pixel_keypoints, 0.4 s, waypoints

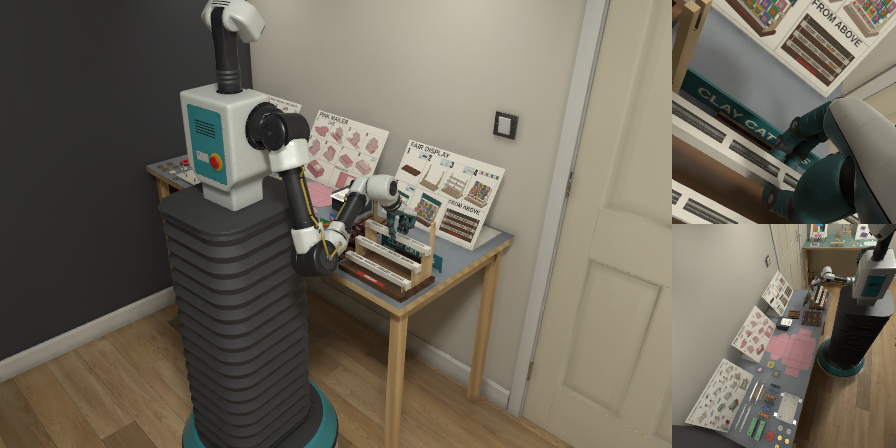R 194 32 1783, -2 89 46, 72 -30 63, 17, tips 15 30 124, 24 62 126, 6 63 125, -11 43 56, -22 42 51. Base. Camera 1798, 0 -88 -47

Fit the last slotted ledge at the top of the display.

R561466498557517503562513497t501514496i499493498m500494498r500500500l500500500 B500500500
